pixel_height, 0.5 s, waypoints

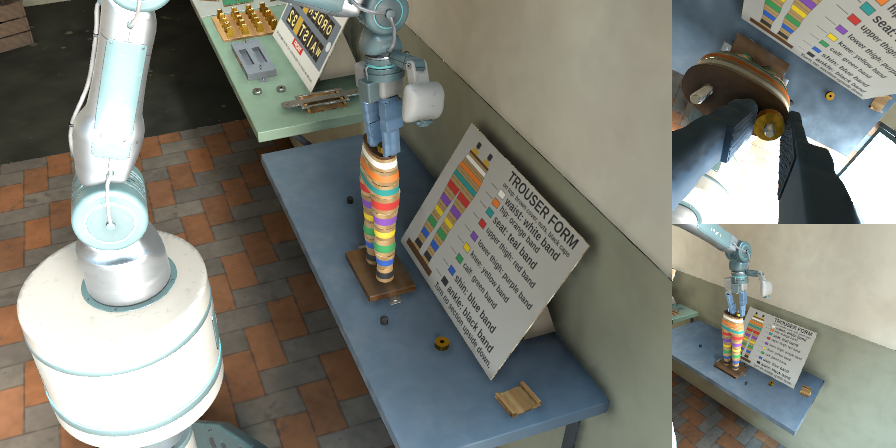R 69 713 1160, 6 99 -10, 54 -12 -83, 26. Base. Camera 1041, -2 60 80, 100 4 0

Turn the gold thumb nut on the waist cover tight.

R390146328500494499509 B500499500
